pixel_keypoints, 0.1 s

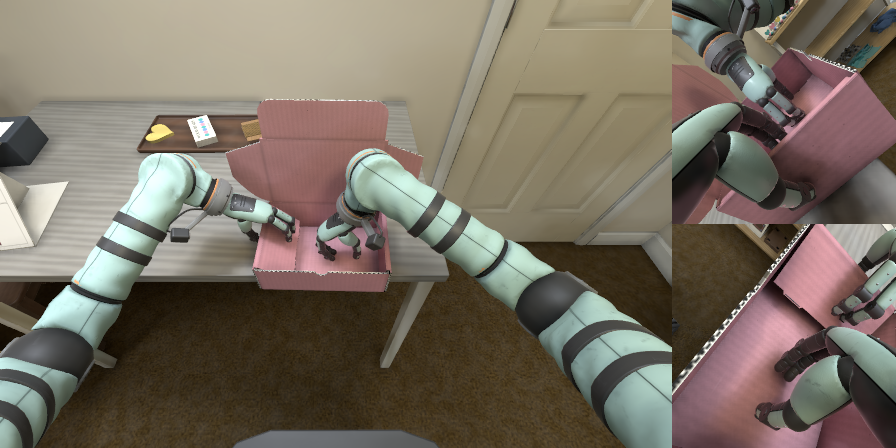R 14 60 603, 29 64 71, -94 3 35, 35, tips 13 15 104, 18 63 106, 3 63 105. L -120 27 599, 25 59 77, -97 16 19, 45, tips 13 -11 104, 18 -69 105, 3 -68 105. Base. Head 0 43. Camera 1334, 0 -62 -79

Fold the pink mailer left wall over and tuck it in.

R487488515523547508491548515t500500500i501522499 L408457504423522503451515505t500497500i501500500m500500501 B500500500
